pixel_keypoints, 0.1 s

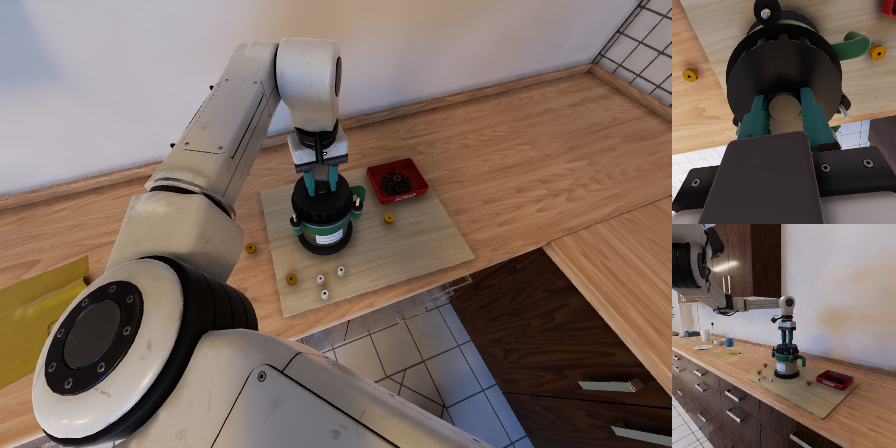R -31 -81 520, 0 52 85, 96 -25 15, 35. Base. Head -14 59. Camera 601, 0 -52 -86

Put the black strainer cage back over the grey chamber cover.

R481374505480444509489441500 B500500500 E500500
